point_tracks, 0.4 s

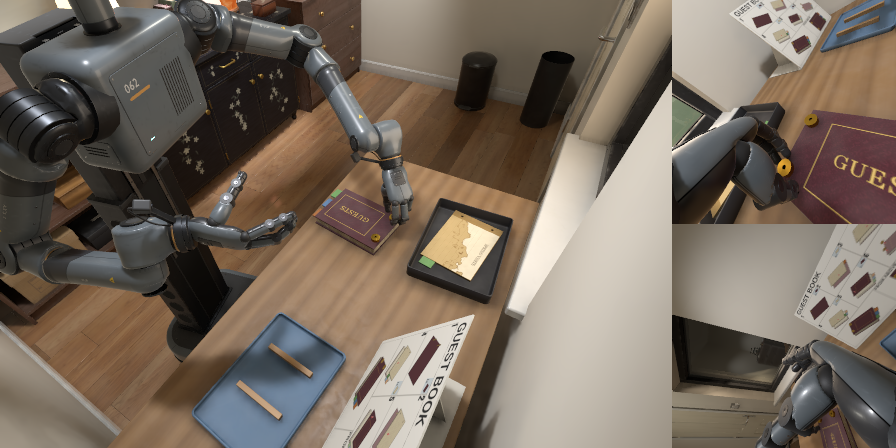R -126 -45 661, 65 -70 32, 76 64 -13, 96, tips 17 -13 122, 29 106 123, 6 107 125, -18 107 121. L 158 -27 1053, 3 66 75, -36 -69 63, 33, tips 17 -23 123, 26 -71 125, 6 -72 124, -13 -40 65. Camera 812, -5 -68 -73
0: (213.4, 246.2, 0.623)
1: (240.5, 177.4, 0.669)
2: (288.2, 218.8, 0.654)
3: (0.017, -0.013, 0.122)
4: (0.029, 0.106, 0.123)
5: (0.006, 0.107, 0.125)
6: (-0.018, 0.107, 0.121)
10: (394.6, 181.6, 0.964)
11: (386.8, 207.1, 1.070)
12: (395.2, 219.6, 1.037)
13: (0.017, -0.023, 0.123)
14: (0.026, -0.071, 0.125)
15: (0.006, -0.072, 0.124)
16: (-0.013, -0.040, 0.065)

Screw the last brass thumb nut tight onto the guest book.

0: (213.3, 246.0, 0.624)
1: (240.4, 177.3, 0.669)
2: (288.1, 218.7, 0.654)
10: (394.3, 181.6, 0.963)
11: (382.1, 210.6, 1.061)
12: (398.8, 217.3, 1.042)
13: (0.017, -0.023, 0.124)
15: (0.006, -0.071, 0.124)
16: (-0.013, -0.040, 0.066)
